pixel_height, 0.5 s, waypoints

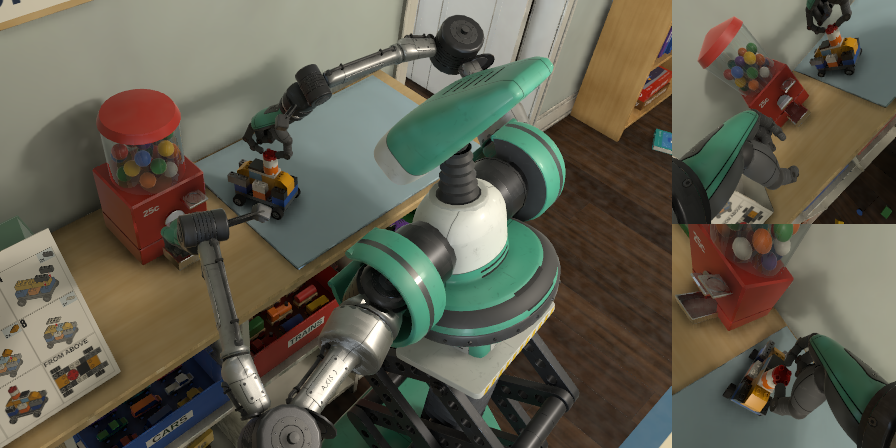R -81 994 1148, 7 100 -4, -91 8 41, 18, tips 17 23 108, 18 67 108, 6 45 62, -10 43 55, -22 42 50. L -182 962 816, 0 100 0, 45 0 -89, 29, tips 15 -17 124, 15 -77 125, 6 -44 74, -10 -41 66, -22 -39 60. Base. Camera 1140, 5 72 69, 100 -6 0

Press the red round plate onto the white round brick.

R270152155504500508497t500500499i500494499m500498512r500497511l501497509 L199260178500500500501t500500500i500501500m501501500r500500500l501500500 B500500500
